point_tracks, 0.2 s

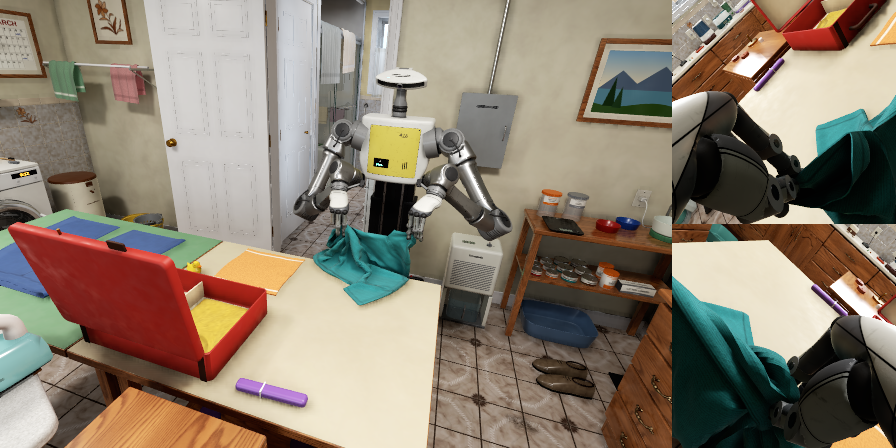R 18 26 1291, -5 94 33, -7 32 -94, 0, tips 19 53 130, 30 63 138, 6 55 138, -11 47 60. L 265 40 1183, -13 94 30, 64 -15 75, 0, tips 19 -54 131, 29 -60 137, 5 -42 130, -11 -51 131. Base. Camera 1497, 4 -92 -40
0: (341.5, 198.8, 1.251)
1: (339.9, 229.2, 1.300)
2: (339.6, 231.0, 1.281)
3: (0.019, 0.053, 0.130)
4: (0.030, 0.063, 0.138)
5: (0.006, 0.055, 0.138)
6: (-0.011, 0.047, 0.060)
10: (420.1, 200.8, 1.147)
11: (414.4, 234.4, 1.190)
12: (411.6, 235.4, 1.175)
13: (0.019, -0.054, 0.131)
14: (0.029, -0.060, 0.137)
15: (0.005, -0.042, 0.130)
16: (-0.011, -0.051, 0.131)
base: (0.000, 0.000, 0.000)

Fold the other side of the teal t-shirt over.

0: (341.0, 198.1, 1.245)
1: (339.4, 228.8, 1.292)
2: (339.1, 230.6, 1.273)
3: (0.021, 0.076, 0.118)
4: (0.020, 0.035, 0.127)
5: (0.005, 0.034, 0.124)
10: (420.6, 200.3, 1.144)
11: (414.8, 234.0, 1.187)
12: (412.0, 235.0, 1.172)
13: (0.021, -0.078, 0.117)
14: (0.019, -0.032, 0.125)
15: (0.006, -0.041, 0.129)
16: (-0.011, -0.052, 0.131)
